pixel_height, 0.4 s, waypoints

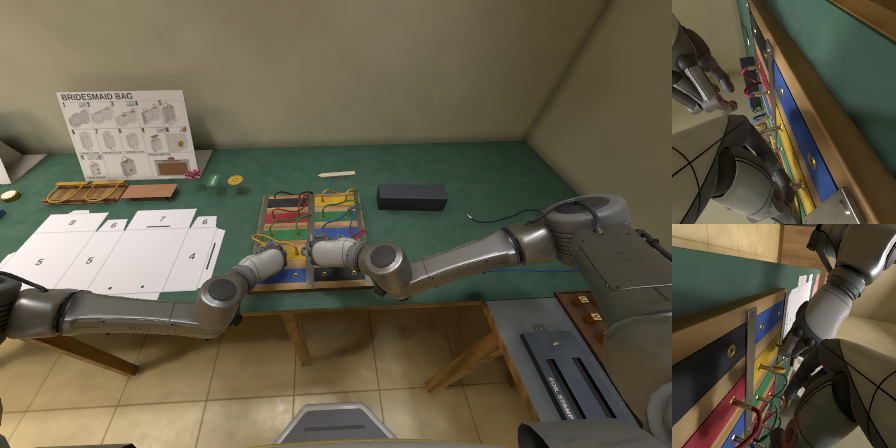R -35 547 418, -16 48 86, -98 0 -19, 20, tips 16 25 122, 17 76 124, 6 47 80, -11 44 71. L -190 588 415, -33 48 81, -93 0 -37, 0, tips 18 -43 123, 19 -58 124, 7 -49 68, -11 -46 60. Base. Head -2 49. Camera 629, 0 75 66, 100 0 0

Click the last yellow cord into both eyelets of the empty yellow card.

R322240082500500500499t500500500i500500500m500500500r500500500 L266249045500500500501t501487494i503513493m500500500r500500500 B500500500
